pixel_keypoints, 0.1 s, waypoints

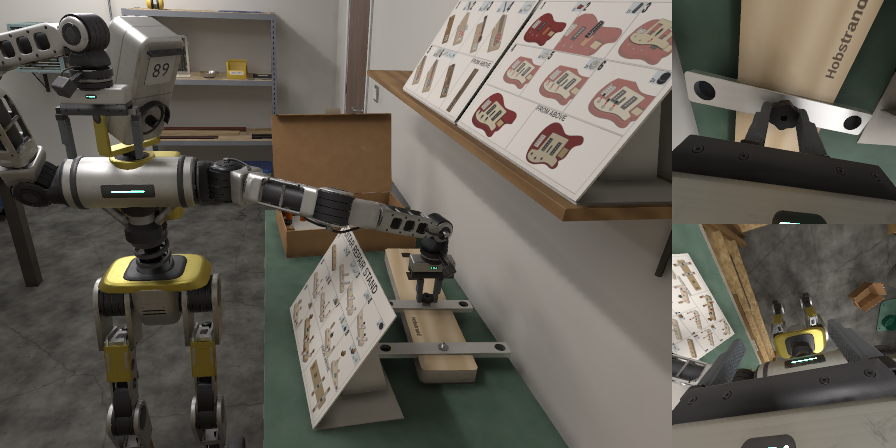R -435 -136 898, -4 91 42, -99 2 -13, 110. L 246 198 1283, -4 90 43, -100 -1 -7, 33. Base. Camera 783, 4 -91 -42

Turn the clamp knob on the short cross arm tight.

L594550500586606505592610494 B500500500
